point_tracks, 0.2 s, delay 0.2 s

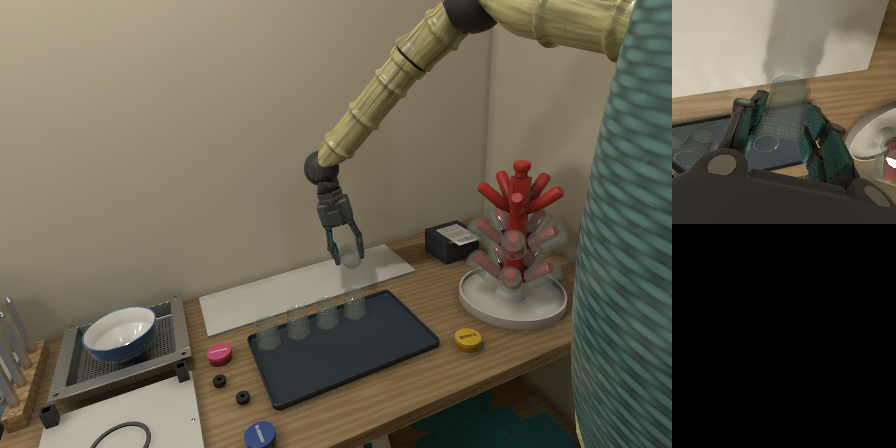R 32 74 1134, 29 91 29, 96 -27 -11, 51. Camera 673, -9 -90 -42
0: (333.9, 208.9, 1.099)
1: (334.5, 255.0, 1.138)
2: (360.7, 247.8, 1.130)

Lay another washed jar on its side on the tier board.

0: (322.0, 215.5, 1.090)
1: (324.6, 254.0, 1.162)
2: (346.9, 249.9, 1.148)
